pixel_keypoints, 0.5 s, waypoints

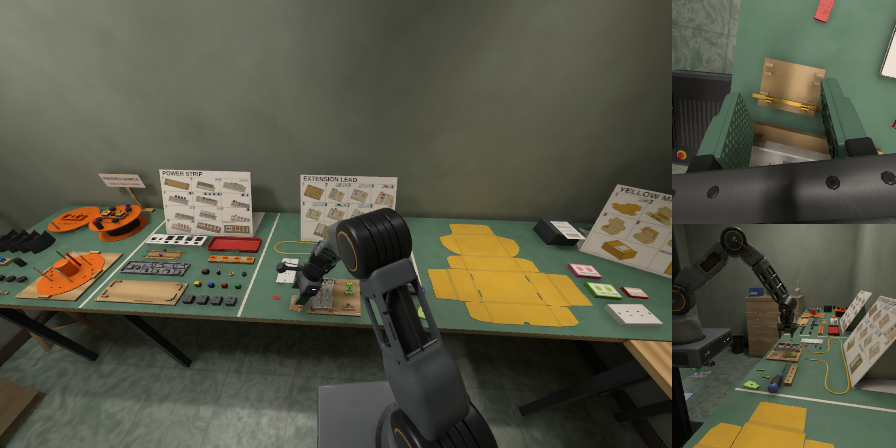R -127 237 767, -48 76 45, -30 -62 73, 54. Base. Camera 745, 0 -76 -66

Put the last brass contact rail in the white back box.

R474578484457619505462590507 B500500500
